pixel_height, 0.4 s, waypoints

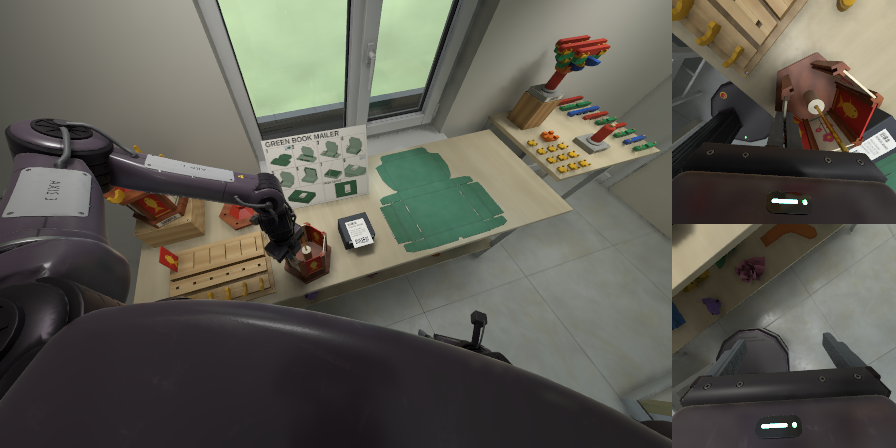R 293 682 48, 7 94 33, 97 0 -22, 110. L -143 660 286, 0 100 -1, 55 1 83, 2. Base. Camera 822, 0 85 52, 100 0 0

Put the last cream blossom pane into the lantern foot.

R443339139 L291257141500500500498 B500500500
